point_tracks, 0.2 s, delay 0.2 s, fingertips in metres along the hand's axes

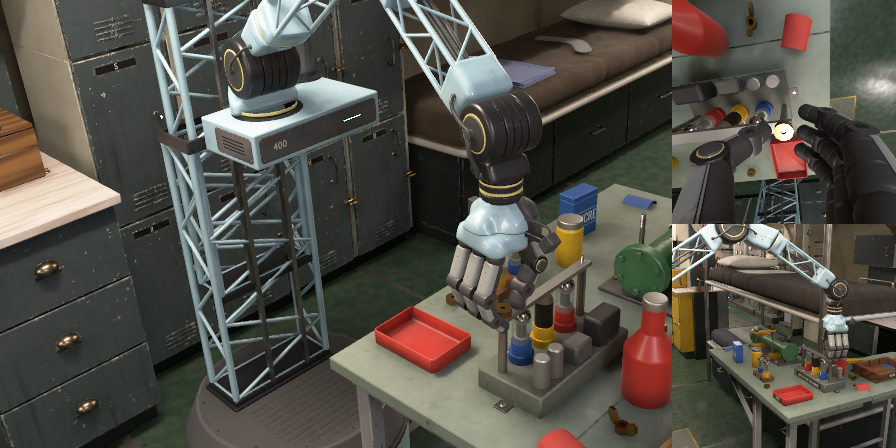R 246 117 1185, 10 89 45, -86 31 -41, 33, tips 0 -29 176, 30 27 178, 0 28 178, -30 27 178. Camera 826, -9 -89 -45
0: (500.5, 230.6, 1.131)
1: (515.2, 296.0, 1.197)
2: (487.3, 308.7, 1.174)
3 thumb: (0.000, -0.029, 0.176)
4 index: (0.030, 0.027, 0.178)
5 middle: (0.000, 0.028, 0.178)
6 ring: (-0.030, 0.027, 0.178)

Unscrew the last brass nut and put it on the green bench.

0: (501.4, 229.4, 1.130)
1: (512.2, 296.1, 1.194)
2: (491.3, 306.7, 1.174)
3 thumb: (0.000, -0.024, 0.176)
4 index: (0.030, 0.022, 0.177)
5 middle: (0.000, 0.023, 0.177)
6 ring: (-0.030, 0.022, 0.177)
